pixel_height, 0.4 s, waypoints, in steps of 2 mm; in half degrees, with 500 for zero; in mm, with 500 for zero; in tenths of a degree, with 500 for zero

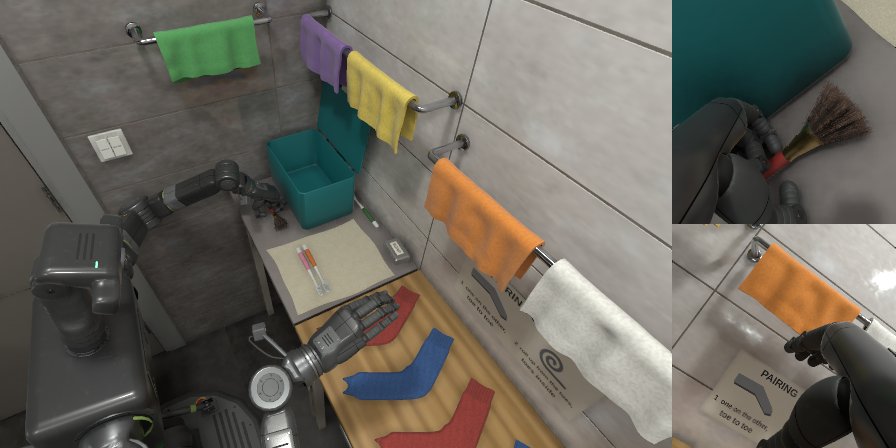R 64 662 372, 67 57 48, 47 -82 32, 96, tips 15 -12 123, 21 106 124, 4 106 125, -13 107 122, -28 104 102. L -217 914 903, -1 100 0, -90 -1 -44, 16, tips 17 -25 106, 17 -68 108, 7 -43 74, -10 -40 66, -21 -39 60. Base. Camera 1755, 0 73 69, 100 0 0

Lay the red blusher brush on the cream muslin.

R368318546 L270213420500500500493t500495500i500505500m500500500r500500500l500500500
